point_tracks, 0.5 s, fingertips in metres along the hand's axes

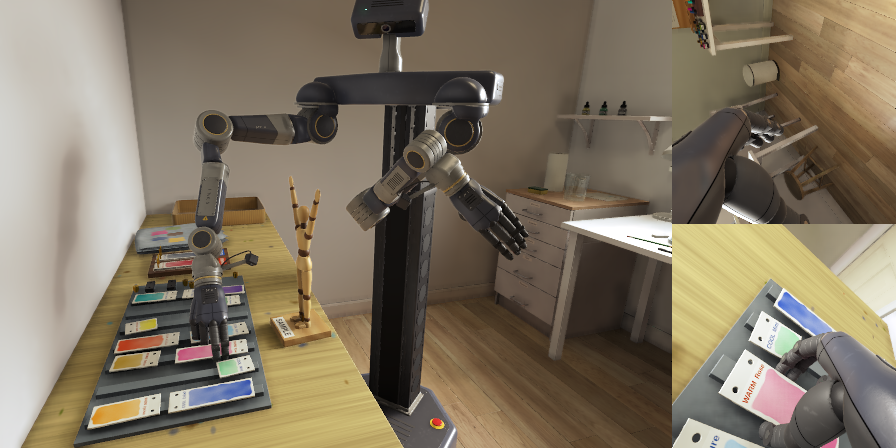R -256 273 894, 0 97 24, 30 23 -93, 51, tips 15 13 125, 24 80 126, 7 79 125, -10 41 62, -21 39 57. L 334 28 863, 62 52 59, -31 -53 79, 96, tips 15 12 123, 21 -106 124, 4 -106 125, -13 -107 122, -28 -104 102. Base. Camera 533, 1 -96 -27
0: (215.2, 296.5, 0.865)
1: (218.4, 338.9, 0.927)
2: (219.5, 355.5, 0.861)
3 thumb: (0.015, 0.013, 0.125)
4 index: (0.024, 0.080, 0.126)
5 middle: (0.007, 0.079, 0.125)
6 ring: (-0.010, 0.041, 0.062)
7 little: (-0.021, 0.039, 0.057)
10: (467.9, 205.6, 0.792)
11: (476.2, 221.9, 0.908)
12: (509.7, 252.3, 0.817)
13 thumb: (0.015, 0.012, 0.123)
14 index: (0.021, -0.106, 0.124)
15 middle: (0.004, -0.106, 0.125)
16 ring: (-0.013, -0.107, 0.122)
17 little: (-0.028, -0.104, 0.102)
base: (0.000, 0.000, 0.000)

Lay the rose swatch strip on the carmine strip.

0: (212.6, 281.2, 0.869)
1: (216.4, 325.9, 0.924)
2: (216.5, 338.2, 0.872)
3 thumb: (0.016, 0.018, 0.124)
4 index: (0.024, 0.078, 0.126)
5 middle: (0.007, 0.078, 0.126)
7 little: (-0.021, 0.040, 0.056)
10: (467.9, 205.6, 0.792)
11: (476.2, 222.0, 0.908)
12: (509.8, 252.3, 0.817)
